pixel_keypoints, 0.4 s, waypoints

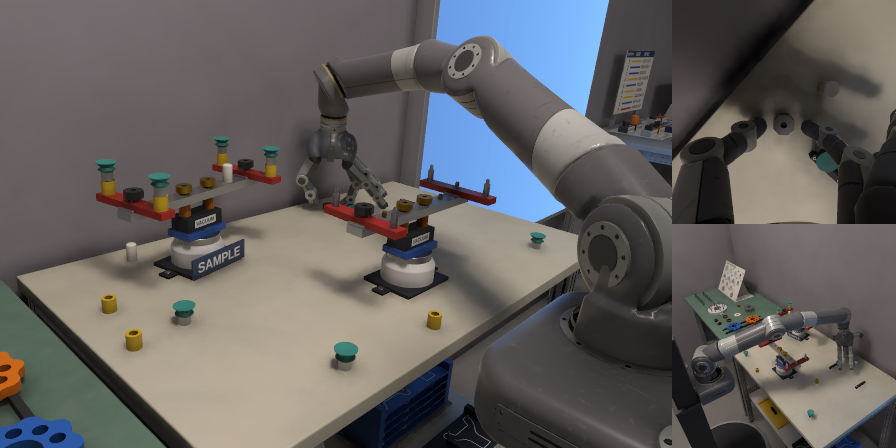R -16 -58 1311, -6 88 48, 100 7 -1, 44, tips 0 -35 176, 30 125 157, 0 33 178, -30 125 157. Base. Camera 428, 6 -94 -34

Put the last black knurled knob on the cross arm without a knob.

R495395502481465502505466502t500504500i500501500m500496500r500500500 B500500500
